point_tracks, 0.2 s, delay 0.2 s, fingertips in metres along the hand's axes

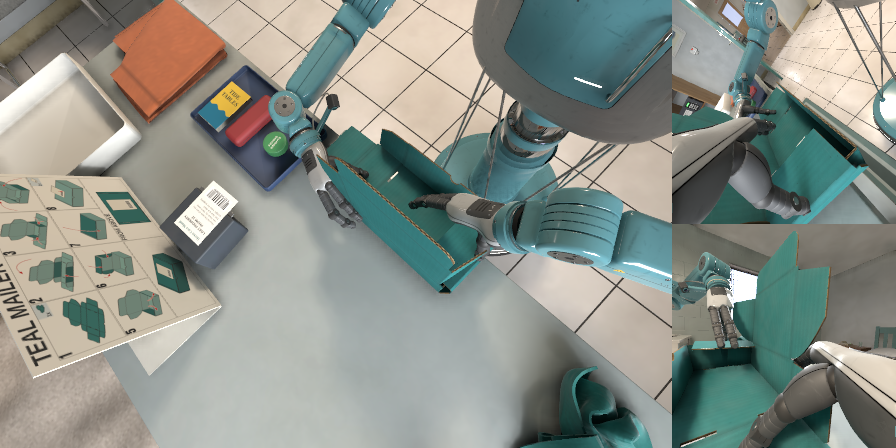R 44 -51 678, 77 51 39, -18 76 -63, 96, tips 24 -18 120, 21 98 126, 4 106 125. L 209 23 572, 8 48 87, 67 62 -40, 96, tips 13 -5 124, 26 -134 108, 4 -142 112. Base. Camera 1463, -15 -30 -94
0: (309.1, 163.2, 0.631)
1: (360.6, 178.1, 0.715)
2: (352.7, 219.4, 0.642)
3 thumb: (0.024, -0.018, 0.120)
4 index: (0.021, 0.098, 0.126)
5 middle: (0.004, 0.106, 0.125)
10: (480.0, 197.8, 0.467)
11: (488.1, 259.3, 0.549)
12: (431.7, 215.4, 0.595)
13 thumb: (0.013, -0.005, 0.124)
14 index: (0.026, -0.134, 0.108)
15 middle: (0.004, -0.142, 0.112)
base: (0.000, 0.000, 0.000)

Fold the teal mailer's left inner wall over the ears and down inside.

0: (311.5, 164.2, 0.642)
1: (361.0, 181.5, 0.725)
2: (354.3, 218.8, 0.651)
3 thumb: (0.003, -0.014, 0.119)
4 index: (0.022, 0.096, 0.126)
10: (478.5, 201.7, 0.473)
11: (485.7, 261.0, 0.557)
12: (430.7, 216.9, 0.602)
13 thumb: (0.021, -0.003, 0.124)
